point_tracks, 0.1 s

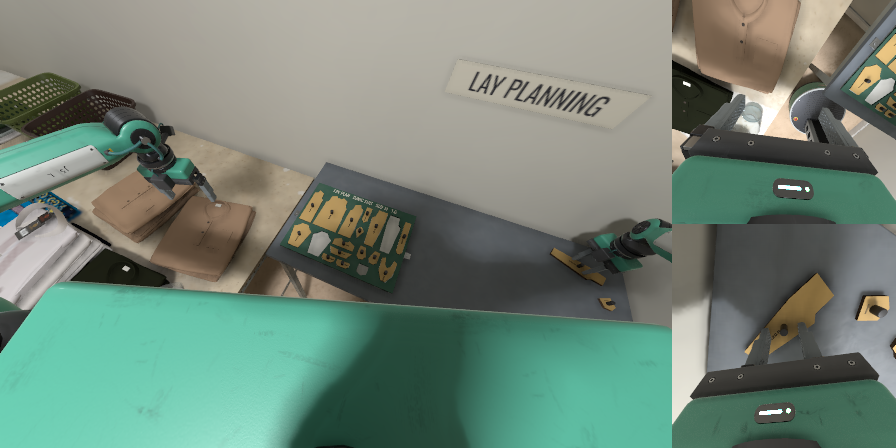R 833 137 756, 0 51 86, 15 85 -50, 40. L -406 -80 628, 0 52 86, 100 6 -4, 110. Base. Camera 746, 0 -52 -86
0: (621.0, 248.9, 0.653)
1: (575.6, 255.3, 0.771)
2: (588.3, 272.1, 0.741)
10: (161.9, 162.5, 0.525)
11: (212.9, 195.8, 0.626)
12: (167.7, 193.3, 0.630)
base: (0.000, 0.000, 0.000)

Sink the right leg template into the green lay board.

0: (619.1, 249.7, 0.658)
1: (574.4, 255.9, 0.776)
2: (586.9, 272.7, 0.746)
10: (161.7, 162.5, 0.525)
11: (212.8, 195.8, 0.625)
12: (167.6, 193.3, 0.630)
